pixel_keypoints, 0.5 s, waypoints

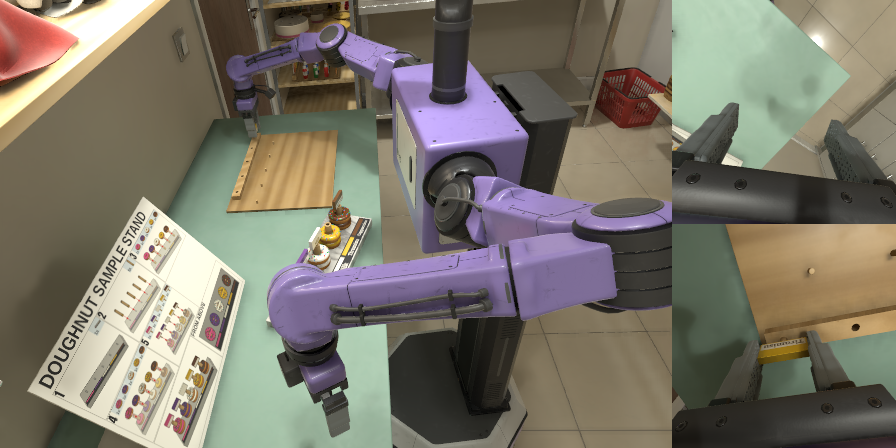R -278 -322 1542, 10 75 65, -5 66 -75, 49. L -18 246 654, 10 75 65, 41 56 -72, 94. Base. Camera 780, -10 -75 -65

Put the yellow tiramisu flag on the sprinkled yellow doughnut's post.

R412293439422339441419352444 L477681499503804500473706500 B500500500
